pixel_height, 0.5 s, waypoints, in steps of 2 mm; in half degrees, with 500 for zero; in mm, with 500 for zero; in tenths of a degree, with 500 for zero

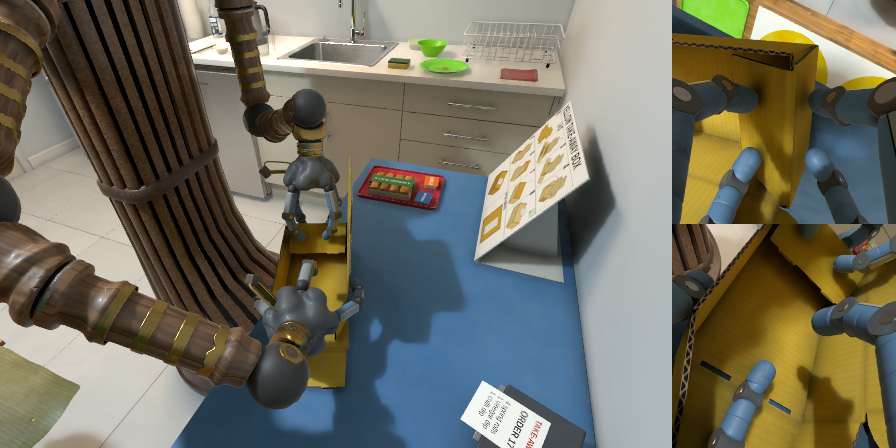R -70 580 504, 8 46 89, 100 1 -10, 149, tips 0 -85 180, 45 0 179, 27 84 171, -24 0 180. L -72 561 695, 0 94 -33, -70 24 67, 65, tips 0 41 179, 43 0 179, 1 -43 179, -42 0 179. Base. Camera 1408, -2 62 78, 100 3 0

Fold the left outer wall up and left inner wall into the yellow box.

R311292414501500500485t500501499i501500500m500495500r499501500 L315237409536500501499t500500500i500500500m499500500r500500500 B500500500
